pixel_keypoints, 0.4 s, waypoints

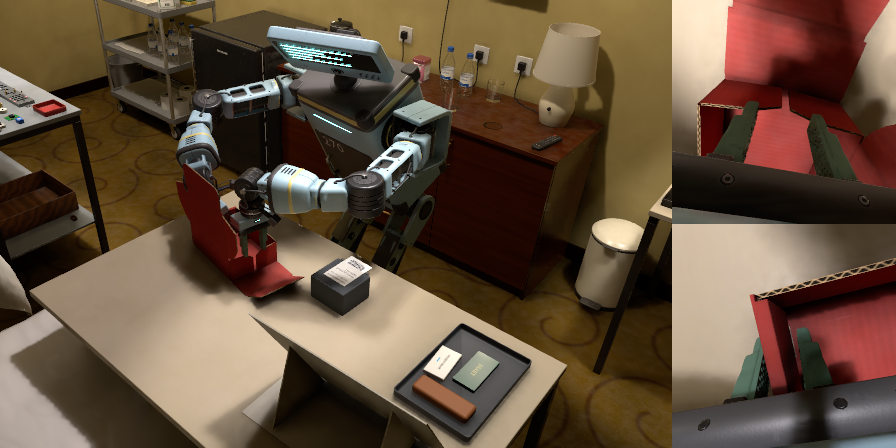R -343 4 1933, 26 62 74, 61 49 -62, 26. L -230 68 1731, -4 83 56, -79 32 -53, 48. Base. Camera 1109, 3 -83 -56

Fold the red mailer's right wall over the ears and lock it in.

R375472505388499506394509510 L416480495409540497427528495 B500500500
